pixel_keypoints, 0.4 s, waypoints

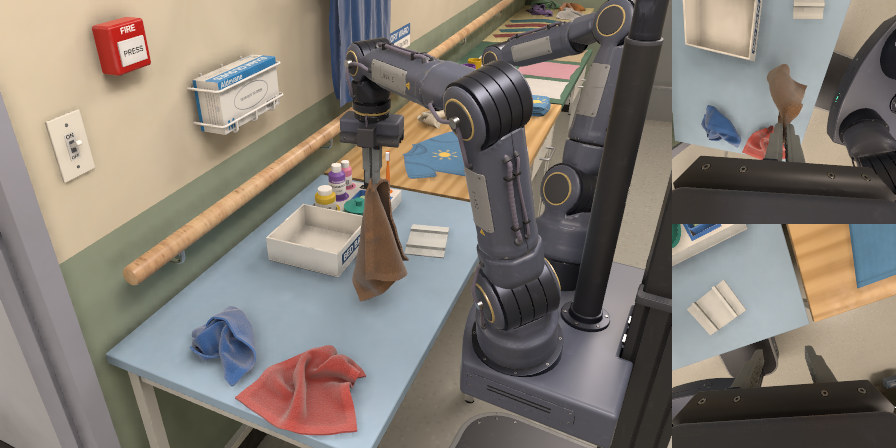R 407 -209 1532, 5 86 50, 67 -40 62, 58. L 70 -92 1134, 4 86 50, 94 13 -30, 4. Base. Camera 830, -4 -86 -50

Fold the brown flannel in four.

R658312500 L534330495538420496529418495
